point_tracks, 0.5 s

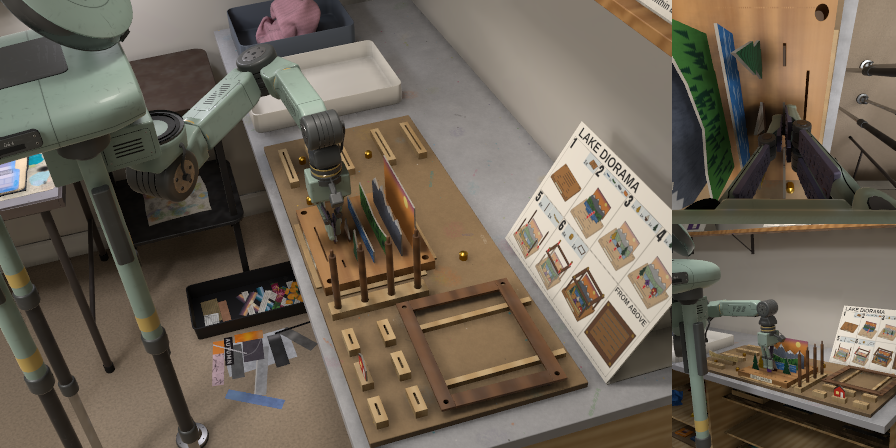R -6 8 1659, 9 77 63, -96 23 -14, 2. Base. Camera 1126, -9 -77 -63
0: (326.8, 181.2, 1.583)
1: (337.1, 225.4, 1.660)
2: (327.2, 227.7, 1.657)
base: (0.000, 0.000, 0.000)

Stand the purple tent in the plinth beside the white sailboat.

0: (326.1, 184.6, 1.588)
1: (336.1, 228.7, 1.665)
2: (327.0, 230.8, 1.662)
